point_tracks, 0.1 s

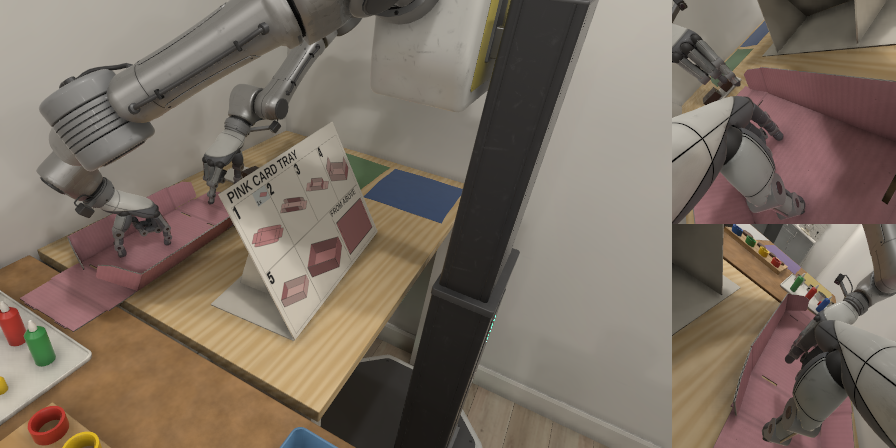R -275 -80 1108, -11 87 47, -47 37 -80, 57, tips 10 1 133, 16 101 136, 7 47 80, -11 43 72. L -427 49 1000, -7 84 54, -81 27 -53, 54, tips 11 -3 134, 16 -99 135, 7 -47 79, -11 -44 70. Base. Camera 630, 7 -84 -54
0: (223.9, 144.6, 1.051)
1: (234.6, 186.1, 1.139)
2: (213.7, 195.9, 1.077)
3: (0.010, 0.001, 0.133)
4: (0.016, 0.101, 0.136)
5: (0.007, 0.047, 0.080)
6: (-0.011, 0.043, 0.072)
10: (135.3, 198.7, 0.935)
11: (127.2, 250.1, 0.980)
12: (161.1, 240.2, 1.019)
13: (0.011, -0.003, 0.134)
14: (0.016, -0.099, 0.135)
15: (0.007, -0.047, 0.079)
16: (-0.011, -0.044, 0.070)
base: (0.000, 0.000, 0.000)

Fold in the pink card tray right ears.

0: (223.0, 135.9, 1.061)
1: (236.9, 176.1, 1.152)
2: (213.8, 186.1, 1.096)
5: (0.007, 0.047, 0.081)
6: (-0.011, 0.043, 0.071)
10: (136.3, 200.2, 0.937)
11: (127.5, 251.6, 0.982)
12: (162.1, 241.7, 1.022)
14: (0.016, -0.101, 0.135)
15: (0.007, -0.047, 0.078)
16: (-0.011, -0.043, 0.070)
